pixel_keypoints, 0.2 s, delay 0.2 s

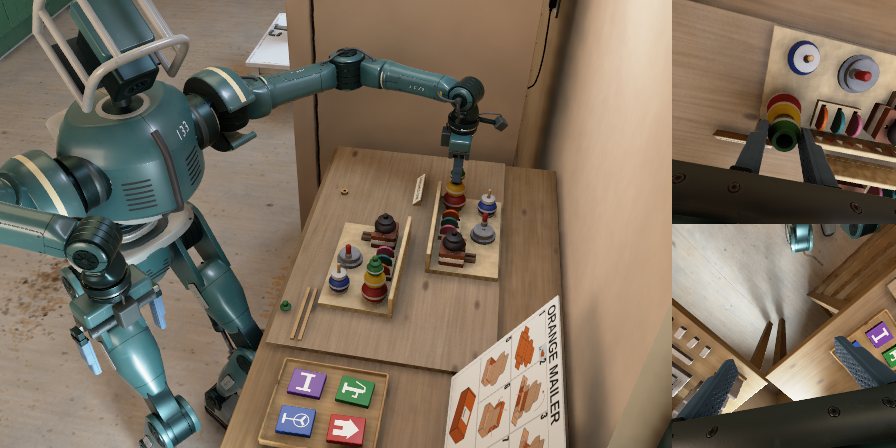R -326 185 1067, 2 76 65, 68 -49 55, 110. L 287 -123 1611, 2 76 65, -22 63 -74, 34. Base. Camera 1088, -2 -76 -65

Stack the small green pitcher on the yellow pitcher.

R274595500 L625363504618435505620417502
